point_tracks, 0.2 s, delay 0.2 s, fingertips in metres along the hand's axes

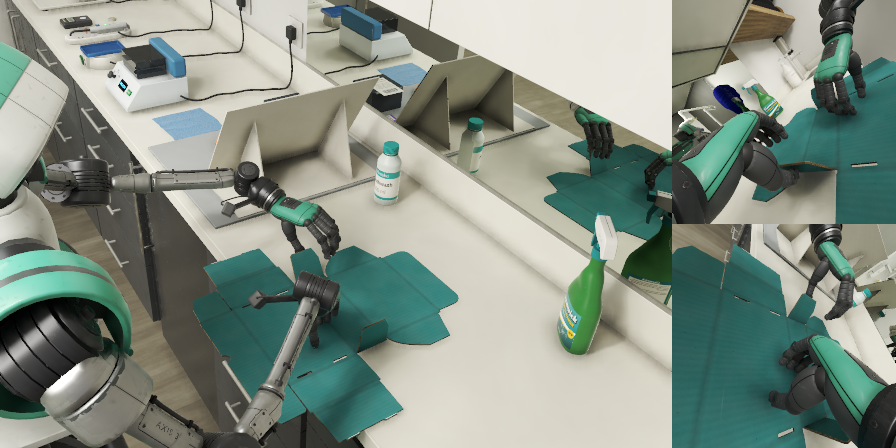R -42 206 1331, 6 80 59, -6 -59 81, 43, tips 15 17 124, 21 75 126, 4 76 125, -12 77 122, -28 79 109. L -42 64 1454, 41 87 28, -75 15 65, 50, tips 15 -16 124, 21 -80 125, 4 -82 125, -12 -81 122, -28 -84 109. Base. Camera 956, 5 -82 -58
0: (308.2, 282.8, 1.260)
1: (313.7, 341.2, 1.305)
2: (312.6, 317.9, 1.356)
3 thumb: (0.015, 0.017, 0.124)
4 index: (0.021, 0.075, 0.126)
5 middle: (0.004, 0.076, 0.125)
6 ring: (-0.012, 0.077, 0.122)
7 little: (-0.028, 0.079, 0.109)
10: (290.8, 203.6, 1.421)
11: (303.2, 255.0, 1.477)
12: (327.4, 251.1, 1.432)
13 thumb: (0.015, -0.016, 0.124)
14 index: (0.021, -0.080, 0.125)
15 middle: (0.004, -0.082, 0.125)
16 ring: (-0.012, -0.081, 0.122)
17 little: (-0.028, -0.084, 0.109)
base: (0.000, 0.000, 0.000)

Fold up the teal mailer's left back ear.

0: (308.2, 288.6, 1.268)
1: (313.4, 346.7, 1.312)
2: (312.3, 323.4, 1.364)
3 thumb: (0.016, 0.020, 0.124)
4 index: (0.022, 0.081, 0.126)
10: (308.1, 207.2, 1.382)
11: (311.3, 258.6, 1.450)
12: (340.7, 259.8, 1.398)
13 thumb: (0.015, -0.008, 0.124)
14 index: (0.021, -0.083, 0.125)
15 middle: (0.004, -0.083, 0.125)
16 ring: (-0.012, -0.083, 0.122)
17 little: (-0.027, -0.085, 0.109)
